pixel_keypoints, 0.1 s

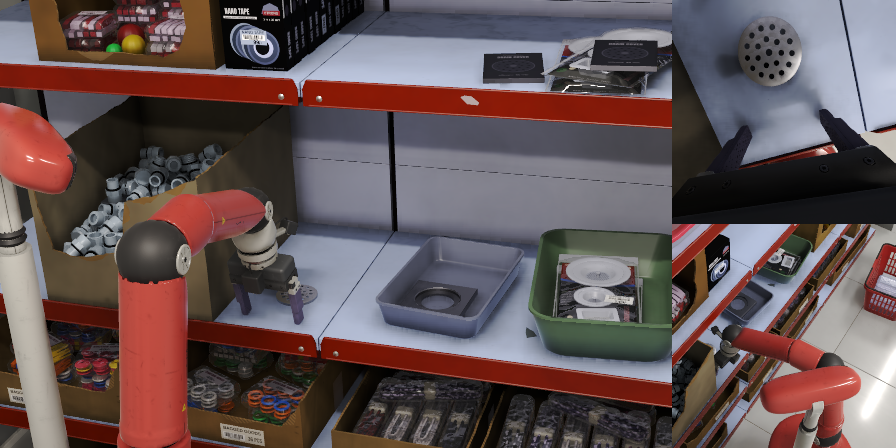R -115 156 2002, 14 81 57, 91 13 -40, 95. Camera 981, -6 -91 -41

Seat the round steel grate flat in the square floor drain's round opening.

R425540501
